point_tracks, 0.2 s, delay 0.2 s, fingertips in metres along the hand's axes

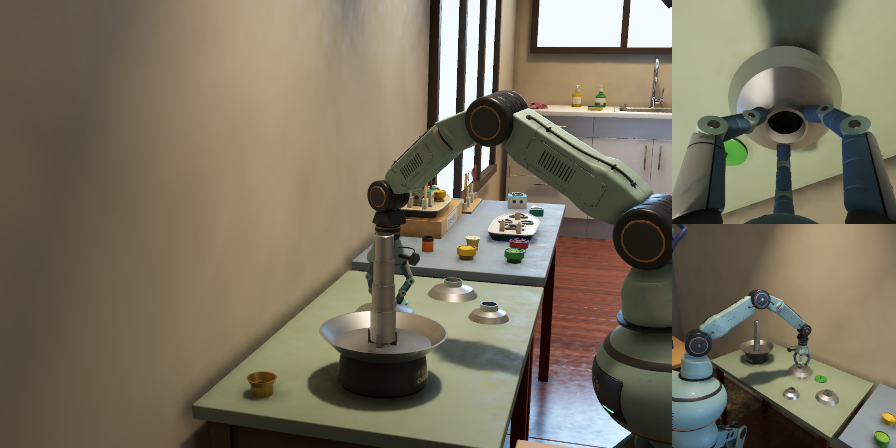R 120 178 1970, -1 98 21, -99 3 -17, 47, tips 0 -29 146, 28 16 146, -28 16 146. Base. Camera 650, 0 -98 -21
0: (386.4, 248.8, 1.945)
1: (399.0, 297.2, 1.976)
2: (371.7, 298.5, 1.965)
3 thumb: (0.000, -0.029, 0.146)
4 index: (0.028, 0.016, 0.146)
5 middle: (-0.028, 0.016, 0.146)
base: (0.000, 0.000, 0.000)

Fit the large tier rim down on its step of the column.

0: (386.3, 223.6, 1.901)
1: (396.0, 273.2, 1.934)
2: (374.9, 274.9, 1.919)
3 thumb: (0.000, -0.019, 0.143)
4 index: (0.014, 0.008, 0.141)
5 middle: (-0.014, 0.008, 0.141)
